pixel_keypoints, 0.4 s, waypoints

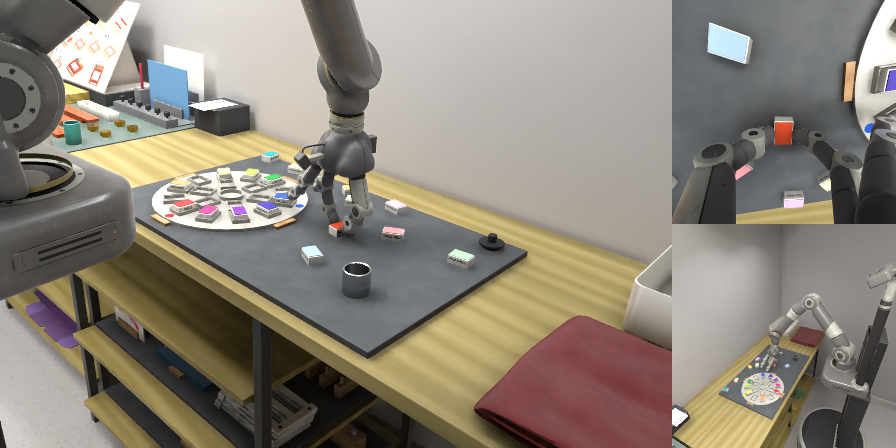R 9 -8 1114, -5 87 48, -58 -42 70, 22, tips 0 -24 175, 30 119 162, 0 21 178, -30 122 159. Base. Camera 492, 4 -91 -41

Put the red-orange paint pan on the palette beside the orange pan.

R507392496508488501499480491t500509497i500490507m500486495r500488510 B500500500
